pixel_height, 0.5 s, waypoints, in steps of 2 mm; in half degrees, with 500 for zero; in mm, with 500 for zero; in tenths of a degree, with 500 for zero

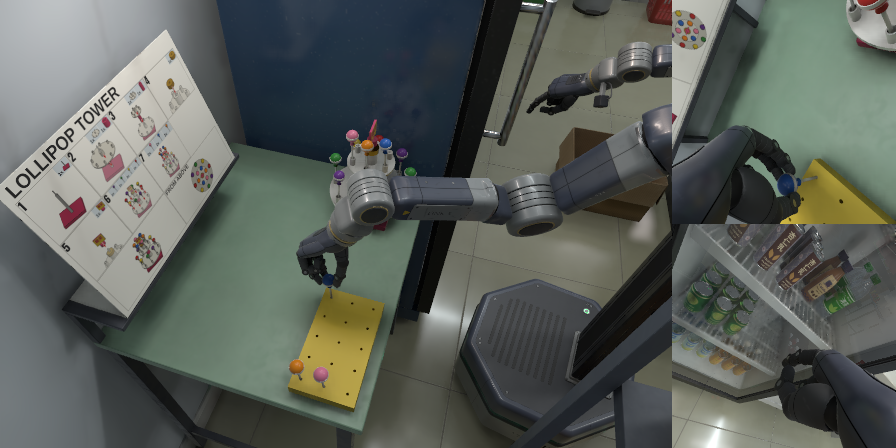R 580 797 1021, 11 98 18, -85 0 53, 0, tips 33 78 95, 29 110 122, 6 40 64, -10 37 59, -22 38 55. L -23 758 480, 7 93 -36, 81 -26 -53, 17, tips 15 -30 124, 23 -62 125, 6 -63 125, -10 -40 62, -21 -40 56. Base. Camera 1652, -1 78 63, 100 1 0

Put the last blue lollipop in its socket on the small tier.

R554113428t500500500i499499500m500500500r500500500l500500500 L336239486500504500485t500490497i499505498m500507498r500500496l500499496 B500500500
